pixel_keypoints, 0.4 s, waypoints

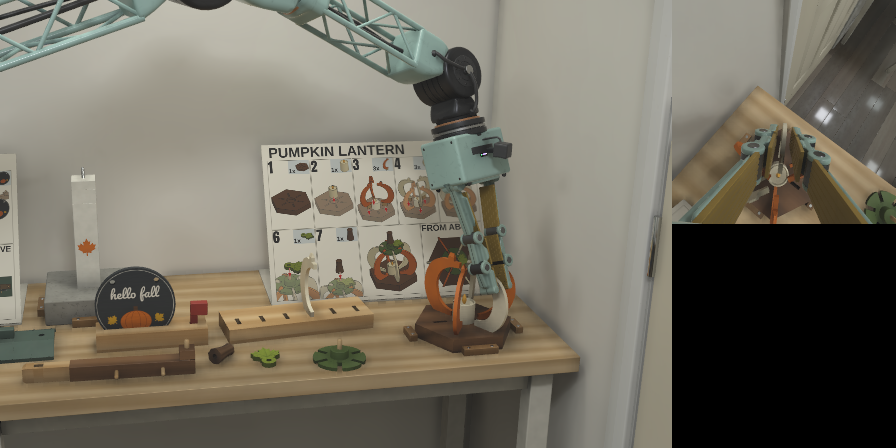R 260 89 1707, 23 97 3, -74 19 -65, 21. Camera 728, 2 -95 -31

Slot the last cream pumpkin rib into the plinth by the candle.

R623421501647522501630531501
